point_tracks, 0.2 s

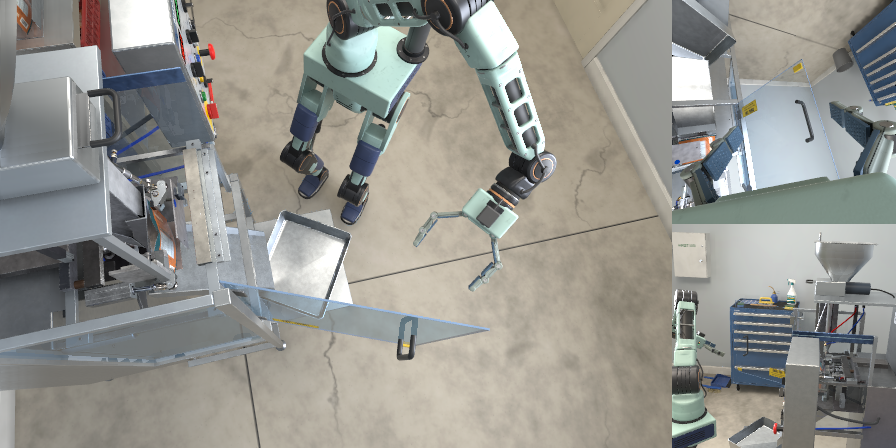R 233 94 906, -57 77 27, 76 63 -18, 138. Camera 964, 6 -33 -94
0: (477.8, 223.5, 0.874)
1: (412.7, 242.9, 0.920)
2: (470.7, 289.4, 0.892)

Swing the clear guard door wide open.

done
